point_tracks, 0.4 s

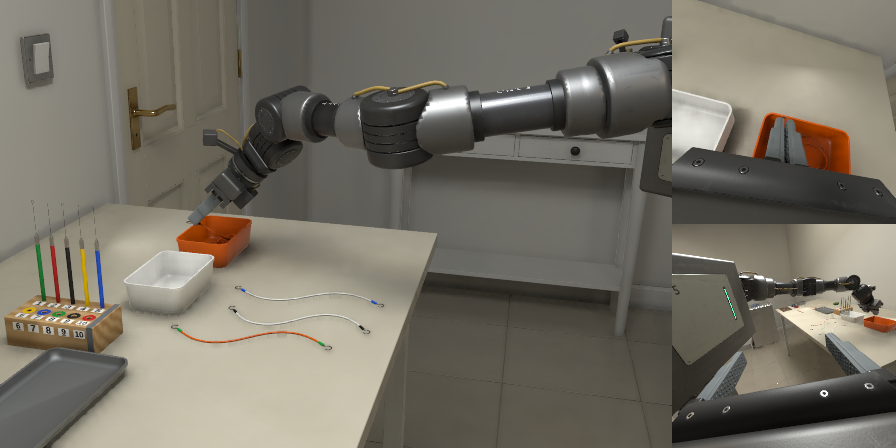R 537 -264 1544, -52 34 -79, -86 -23 46, 110. L -250 -14 1411, -71 62 35, 19 -31 93, 2. Camera 533, 1 -95 -32
0: (621.2, 77.5, 1.638)
1: (641.5, 94.0, 1.514)
2: (574.4, 84.3, 1.574)
10: (240.5, 172.9, 1.369)
11: (198.6, 213.5, 1.422)
12: (194.1, 217.3, 1.401)

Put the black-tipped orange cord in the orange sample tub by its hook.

0: (621.3, 77.5, 1.638)
1: (641.5, 94.0, 1.513)
2: (574.4, 84.3, 1.574)
10: (244.1, 203.1, 1.387)
11: (203.2, 242.8, 1.439)
12: (199.3, 246.6, 1.420)
